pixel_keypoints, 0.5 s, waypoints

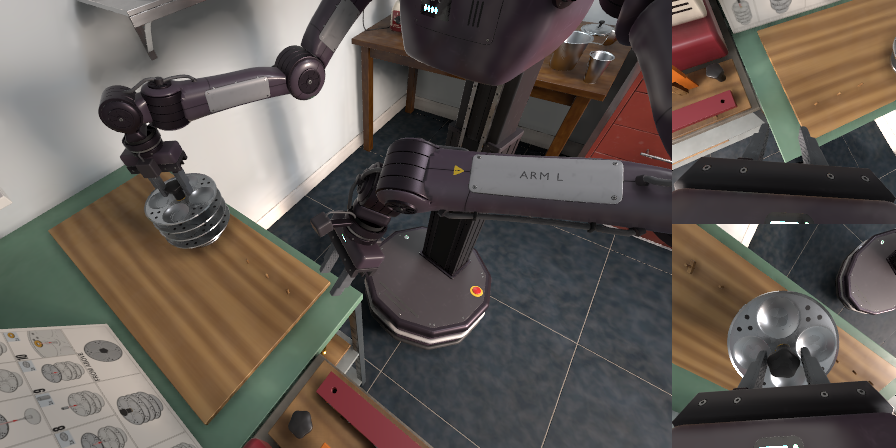R -376 -80 744, 9 63 77, 100 -5 -7, 47. L -8 100 585, -39 72 57, -39 -69 61, 42. Base. Camera 1460, -9 -63 -77

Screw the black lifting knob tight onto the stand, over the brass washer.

R313386500330462473351434526 L523511500489560500501600500 B500500500
